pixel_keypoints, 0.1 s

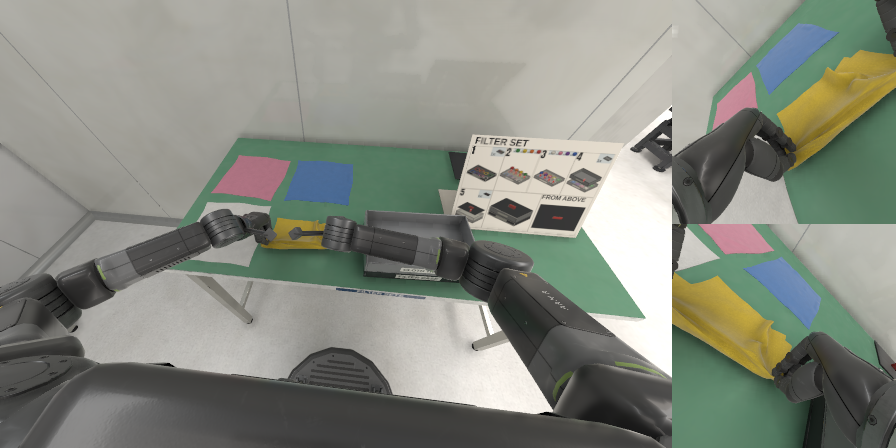R -8 57 709, 0 61 79, 0 -79 61, 0, tips 16 38 123, 25 46 124, 5 37 120, -10 43 56, -22 42 51. L -223 46 721, 0 59 80, -18 79 -59, 0, tips 18 -33 123, 25 -47 124, 5 -40 122, -10 -43 56, -22 -42 51. Base. Head 6 52. Camera 630, 0 -61 -79

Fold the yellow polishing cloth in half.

R496495503496535498496523507t502520491i494488494m499497498r500500500l500500500 L420490502429527501431520501t500477491i494513494m499506496r500500500l501500500 E501500
